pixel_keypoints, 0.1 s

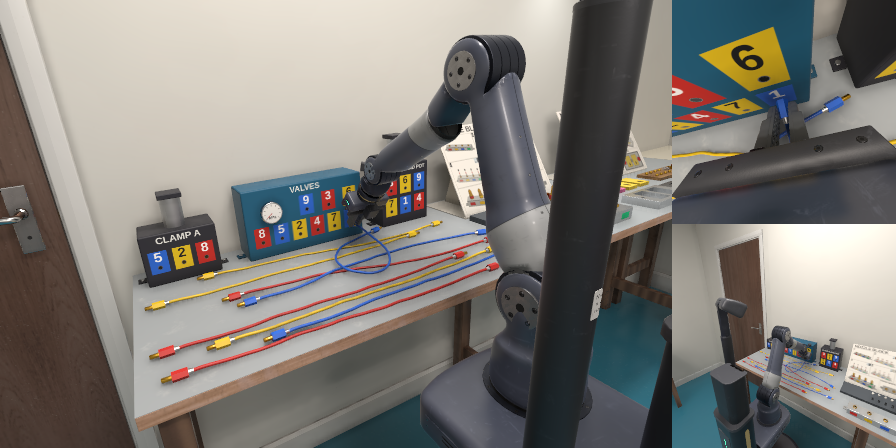R 52 -8 1066, -26 55 80, 88 -21 43, 15. Base. Camera 398, -7 -94 -33

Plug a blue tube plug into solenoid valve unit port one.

R531456499510497496526491502 B500500500
